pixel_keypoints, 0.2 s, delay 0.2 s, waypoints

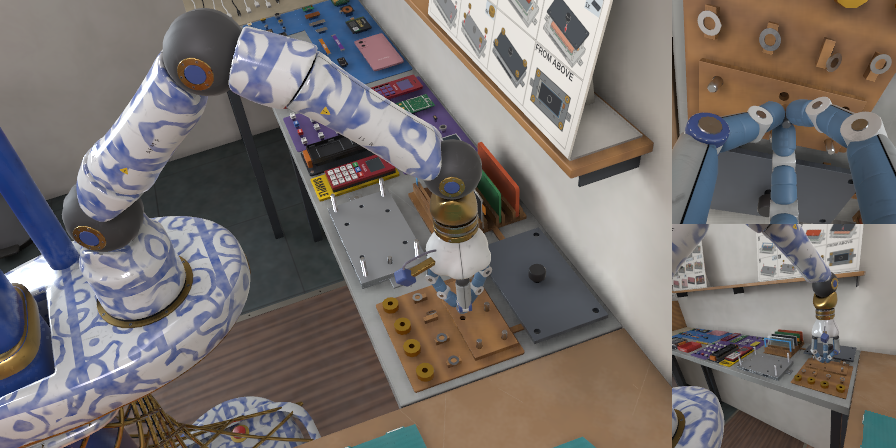R 187 114 1005, 17 73 67, -1 -67 74, 4, tips 0 -8 146, 9 5 146, -9 5 146. Base. Camera 1695, -17 -72 -68

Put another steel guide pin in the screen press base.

R581461525589556525587543521t500508496i490494495m510494495 B500500500
